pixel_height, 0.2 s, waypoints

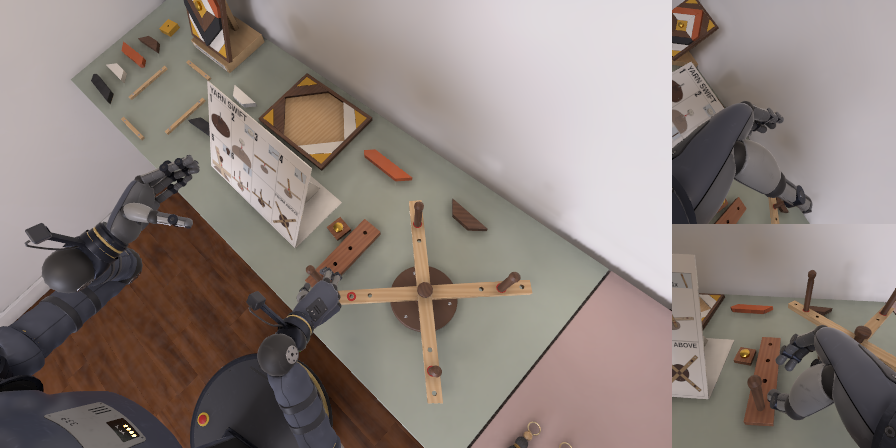R -191 841 190, -25 82 52, 86 -7 51, 33, tips 15 23 124, 24 71 125, 6 71 125, -10 40 66, -21 39 60. L -345 523 279, 99 9 13, 13 -3 -99, 96, tips 15 12 123, 21 -106 124, 4 -106 125, -13 -107 122, -28 -104 102. Base. Camera 1014, -16 92 36, 99 17 0

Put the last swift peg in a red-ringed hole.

R312274153501500500493t501507500i500497500m500496500r500500498l500500499 L185190490t500500500 B500500500
